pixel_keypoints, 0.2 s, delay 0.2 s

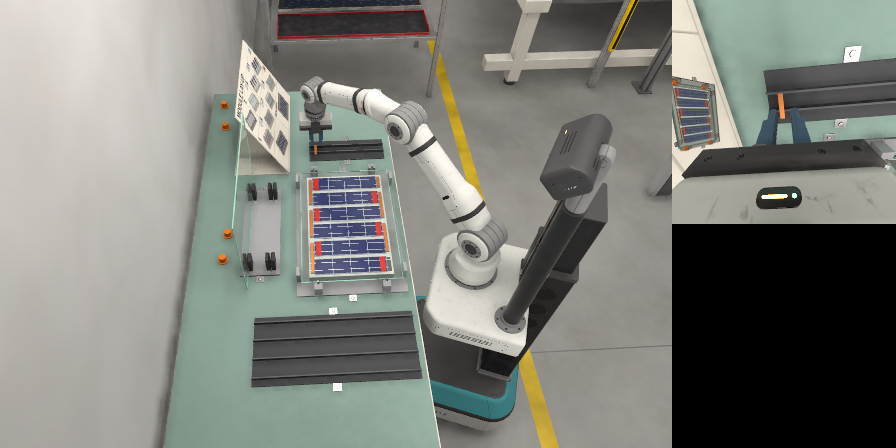R -70 -293 1828, 0 61 79, 100 -4 3, 18. Base. Camera 1322, 0 -61 -79

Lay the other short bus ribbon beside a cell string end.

R477337503473376503484376503 B500500500
